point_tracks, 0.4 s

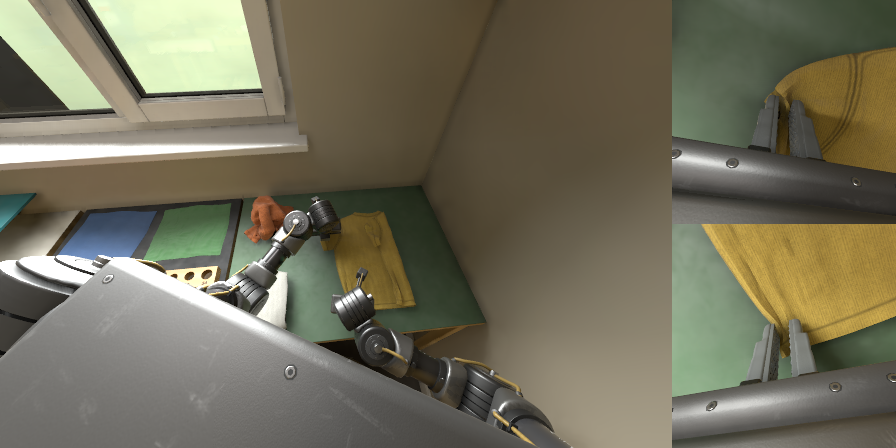R 47 245 691, 3 29 96, 100 8 -6, 13. L -44 38 847, -4 29 96, 99 -9 7, 13. Base. Head 22 53. Camera 716, 0 -60 -80
0: (351.6, 304.7, 0.576)
1: (344.9, 302.0, 0.692)
2: (355.5, 303.0, 0.690)
10: (323.0, 223.9, 0.732)
11: (327.6, 232.6, 0.848)
12: (319.0, 233.4, 0.846)
base: (0.000, 0.000, 0.000)
head: (0.384, 0.925)

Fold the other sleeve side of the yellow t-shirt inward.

0: (353.2, 305.2, 0.577)
1: (347.2, 302.5, 0.692)
2: (355.8, 303.3, 0.691)
10: (324.0, 223.8, 0.734)
11: (327.7, 232.6, 0.849)
12: (320.7, 233.3, 0.848)
head: (0.382, 0.925)
